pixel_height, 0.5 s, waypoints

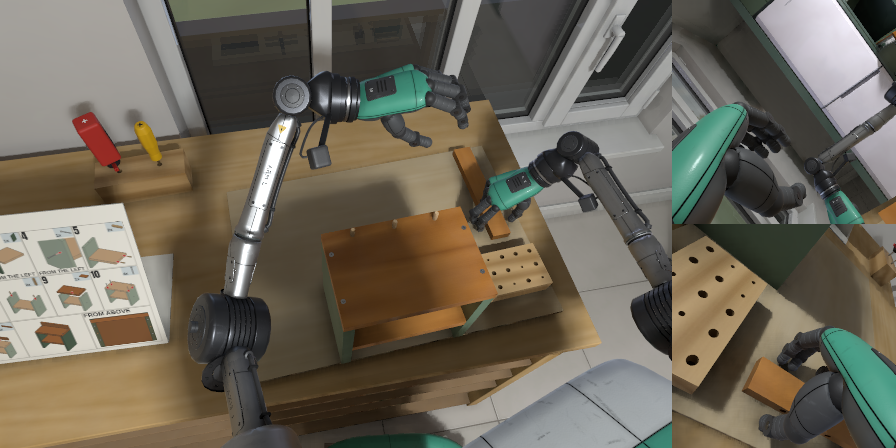R 352 853 504, 0 100 -1, -98 0 -22, 60, tips 15 9 125, 24 84 126, 6 84 125, -10 40 66, -22 39 59. L 157 504 449, 71 70 4, -70 72 -5, 44, tips 15 -17 124, 21 -76 125, 4 -77 125, -13 -77 121, -27 -79 109. Base. Camera 880, 1 87 50, 100 -1 0

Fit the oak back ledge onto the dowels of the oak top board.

R495219026500500500483t500509500i500491500m500491500r500500499l500500500 L441129375500500500499t500500500i500500500m500500500r500500500l500500500
